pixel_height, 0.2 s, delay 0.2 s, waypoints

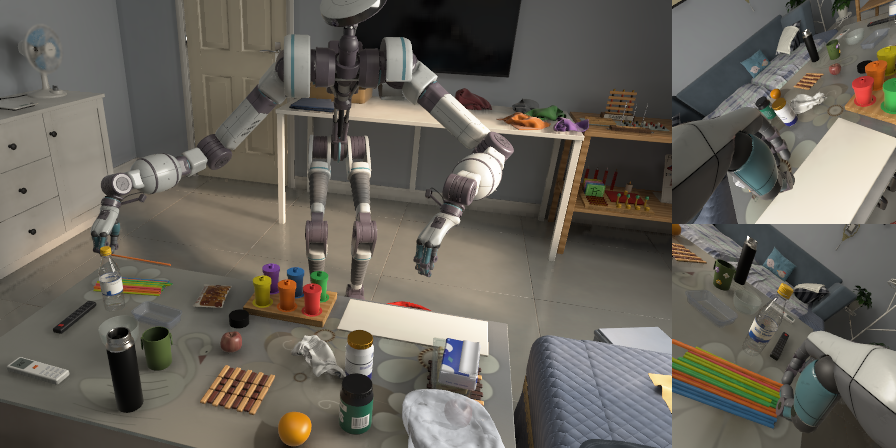R -765 860 1594, -1 100 -7, -21 -7 -98, 0, tips 24 48 133, 27 69 136, 9 55 84. L 298 747 1366, 0 100 0, 60 0 80, 21, tips 21 -37 153, 30 -79 155, 6 -79 155. Camera 967, 1 41 91, 100 -3 0

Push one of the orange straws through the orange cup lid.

R109251123499499499501t501502499i500498499m500500500 L426266219500500500501t500500500i500500500m500500500
